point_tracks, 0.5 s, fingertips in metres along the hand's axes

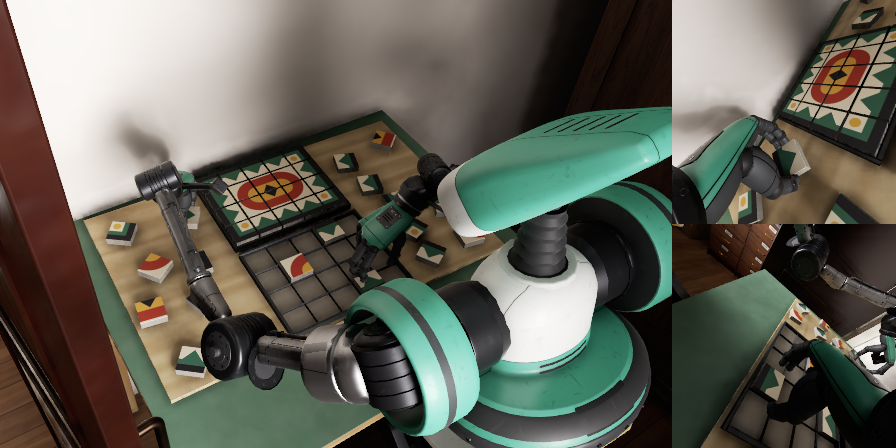R 78 84 1316, -13 71 69, -82 32 -48, 57, tips 15 11 124, 24 82 125, 6 83 125, -10 41 65, -21 39 59. L -307 -21 1380, -8 67 74, 1 74 -67, 45, tips 15 -16 124, 23 -75 125, 6 -75 125, -10 -40 58, -21 -40 53. Base. Camera 1070, 7 -69 -72
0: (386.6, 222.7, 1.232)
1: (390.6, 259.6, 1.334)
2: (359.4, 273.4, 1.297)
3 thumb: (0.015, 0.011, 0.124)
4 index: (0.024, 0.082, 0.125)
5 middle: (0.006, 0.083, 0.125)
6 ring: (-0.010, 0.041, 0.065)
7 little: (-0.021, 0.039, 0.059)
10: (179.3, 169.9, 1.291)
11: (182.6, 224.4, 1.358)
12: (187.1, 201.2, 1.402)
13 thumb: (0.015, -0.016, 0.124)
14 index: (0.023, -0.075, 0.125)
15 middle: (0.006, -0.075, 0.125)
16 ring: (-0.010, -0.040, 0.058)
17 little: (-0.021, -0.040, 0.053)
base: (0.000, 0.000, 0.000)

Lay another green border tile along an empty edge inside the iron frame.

0: (417.4, 207.0, 1.260)
1: (417.6, 240.7, 1.367)
2: (394.6, 260.7, 1.322)
4 index: (0.024, 0.083, 0.125)
6 ring: (-0.010, 0.040, 0.065)
10: (232.8, 180.3, 1.276)
11: (228.3, 230.6, 1.350)
12: (242.8, 215.1, 1.380)
13 thumb: (0.016, -0.037, 0.120)
14 index: (0.022, -0.065, 0.123)
15 middle: (0.005, -0.065, 0.122)
16 ring: (-0.011, -0.042, 0.056)
17 little: (-0.021, -0.041, 0.051)
